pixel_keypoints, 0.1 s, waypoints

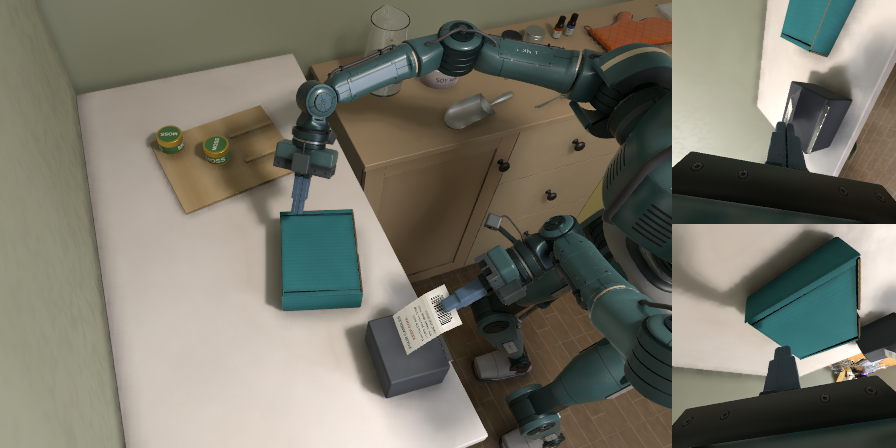R -74 -34 1076, -18 93 31, 96 23 -13, 0. L 190 134 919, -83 53 18, 44 43 79, 0. Base. Camera 961, 4 -59 -80

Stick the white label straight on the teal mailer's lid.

R472384501455471501467476500 L638524529579582527576579532 B500500500
